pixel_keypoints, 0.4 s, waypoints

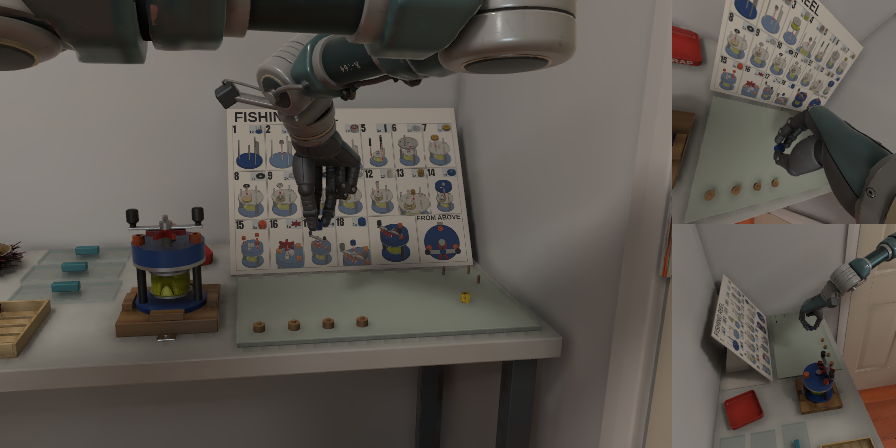R -27 -8 881, -2 97 25, 33 -23 92, 9, tips 15 35 124, 24 59 125, 6 60 125, -10 42 57, -22 41 52. Base. Camera 361, 1 -97 -26

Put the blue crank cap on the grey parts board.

R543423533538550538543544526t501504498i499496499m500499500r501499501l500500500 B500500500
